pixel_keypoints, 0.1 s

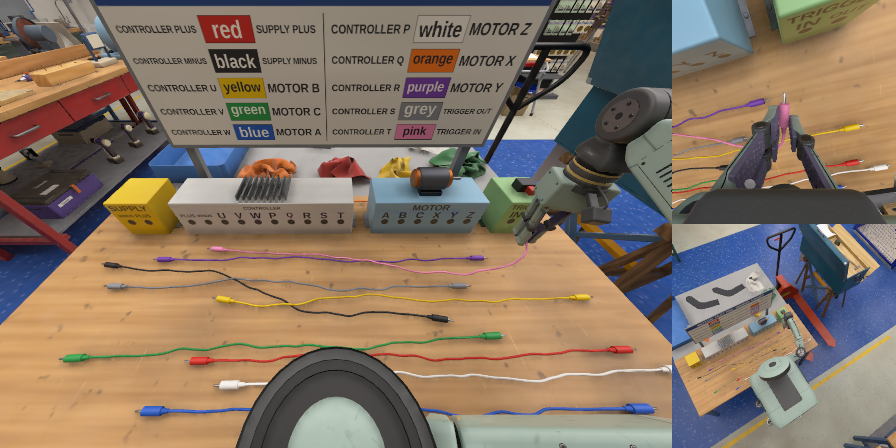R 414 22 483, -2 67 74, 97 20 -16, 12. Base. Head 0 46. Camera 477, 0 -69 -72

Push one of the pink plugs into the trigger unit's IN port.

R743452534695514524704515531 B500500500 E501500
